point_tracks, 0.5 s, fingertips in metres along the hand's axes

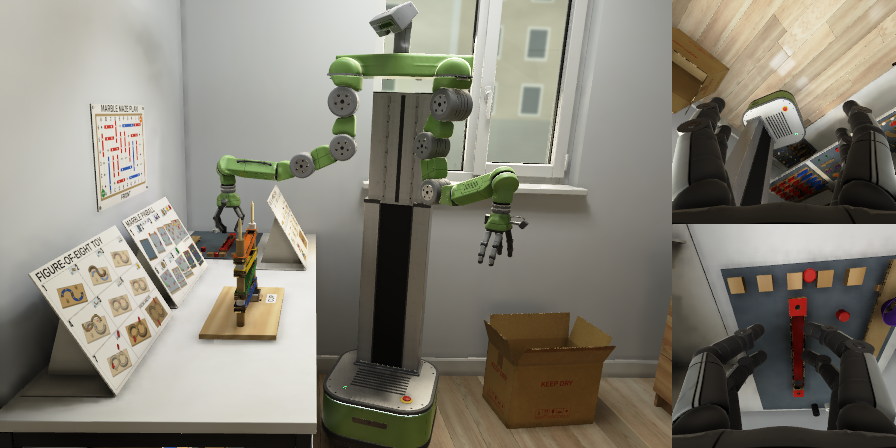R -438 13 2030, -3 96 28, -100 -3 0, 43, tips 18 -29 147, 18 29 147, -18 29 147, -18 -29 147. L 530 108 1635, -4 97 22, -66 14 -74, 126, tips 18 74 147, 18 -74 147, -18 -74 147, -18 74 147. Base. Camera 1350, 4 -97 -22
0: (227.5, 197.9, 1.996)
1: (236.2, 226.4, 2.030)
2: (221.0, 226.0, 2.030)
3 thumb: (0.018, -0.029, 0.147)
4 index: (0.018, 0.029, 0.147)
5 middle: (-0.018, 0.029, 0.147)
6 ring: (-0.018, -0.029, 0.147)
10: (498.7, 220.2, 1.608)
11: (485.1, 259.9, 1.581)
12: (503.7, 251.5, 1.688)
13 thumb: (0.018, 0.074, 0.147)
14 index: (0.018, -0.074, 0.147)
15 middle: (-0.018, -0.074, 0.147)
16 ring: (-0.018, 0.074, 0.147)
base: (0.000, 0.000, 0.000)

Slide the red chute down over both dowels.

0: (225.8, 196.4, 2.091)
1: (233.6, 224.2, 2.118)
2: (218.9, 223.9, 2.115)
4 index: (0.018, 0.030, 0.147)
5 middle: (-0.018, 0.030, 0.147)
6 ring: (-0.018, -0.030, 0.147)
10: (498.4, 220.1, 1.609)
11: (484.9, 259.7, 1.581)
12: (503.5, 251.3, 1.689)
